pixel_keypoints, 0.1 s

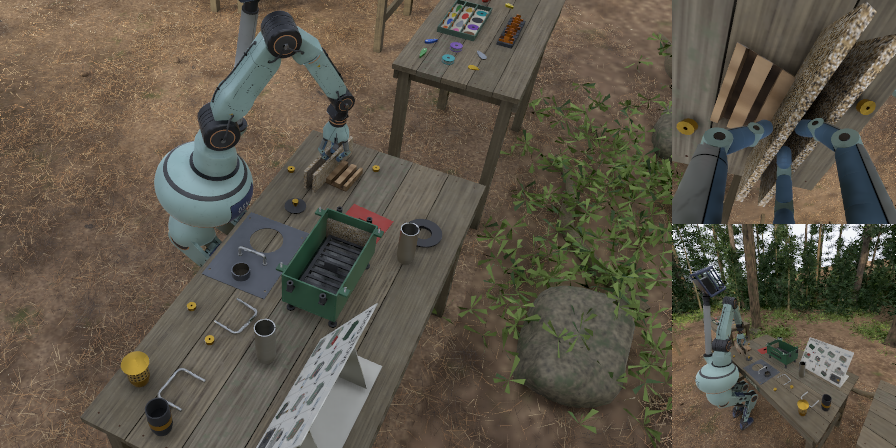R -11 -244 2327, -11 67 74, -85 -45 29, 30, tips 0 -23 146, 20 11 147, -20 12 147. Base. Camera 1575, 5 -70 -71

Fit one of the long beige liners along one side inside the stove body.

R500357500501400501491393499t500504500i496497500m504497500 B500500500
